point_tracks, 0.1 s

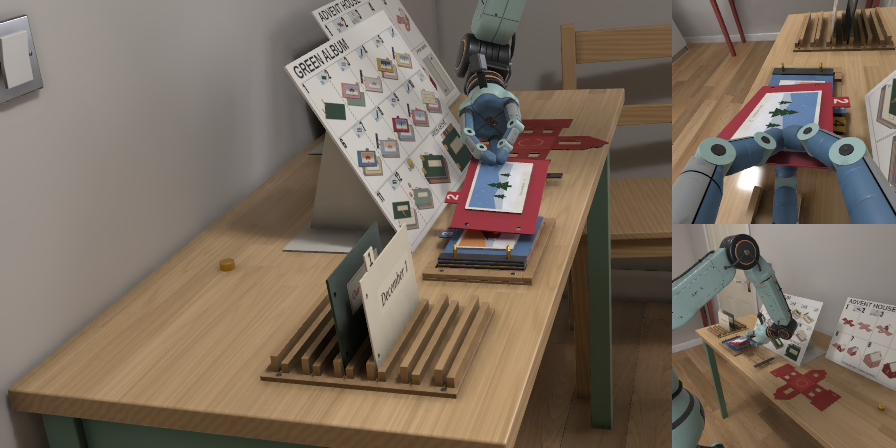R 226 -91 1343, -3 69 -72, -69 50 52, 0, tips 0 -6 146, 7 2 146, -9 7 147. Base. Camera 503, -11 -93 -35
0: (487.7, 107.8, 1.429)
1: (500.1, 155.1, 1.337)
2: (489.1, 162.8, 1.348)
3: (0.000, -0.006, 0.146)
4: (0.007, 0.002, 0.146)
5: (-0.009, 0.007, 0.147)
base: (0.000, 0.000, 0.000)

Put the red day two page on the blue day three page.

0: (487.7, 109.1, 1.429)
1: (505.4, 151.7, 1.331)
2: (483.5, 167.2, 1.352)
3: (0.000, 0.013, 0.133)
4: (-0.018, -0.011, 0.126)
5: (0.017, -0.010, 0.126)
